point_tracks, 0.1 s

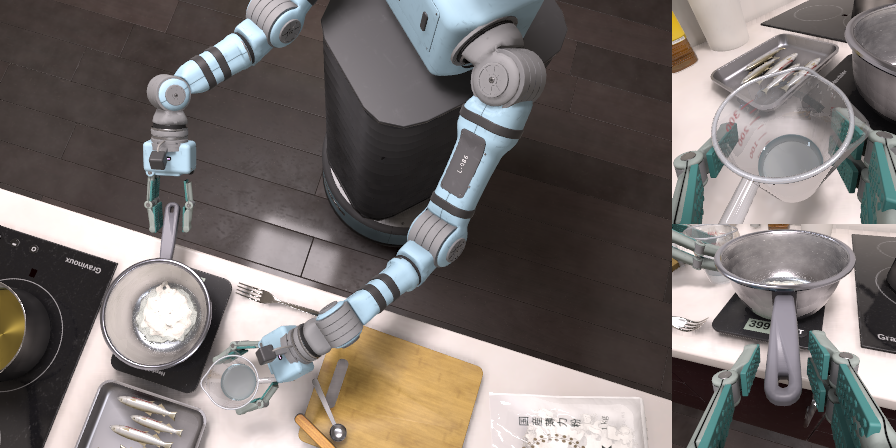R -303 -6 1145, -5 96 28, -100 -6 2, 44. L -177 279 1092, -79 50 35, -40 -86 33, 82. Camera 1189, 0 -24 -97
0: (169.2, 155.3, 1.112)
1: (187.7, 220.9, 1.145)
2: (153.5, 218.8, 1.146)
10: (286.4, 352.6, 1.049)
11: (224.5, 355.1, 1.109)
12: (244.4, 409.5, 1.075)

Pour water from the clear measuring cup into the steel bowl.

0: (169.3, 155.2, 1.112)
1: (187.8, 220.8, 1.145)
2: (153.5, 218.7, 1.146)
10: (286.3, 352.2, 1.048)
11: (225.3, 357.1, 1.106)
12: (243.3, 406.5, 1.075)
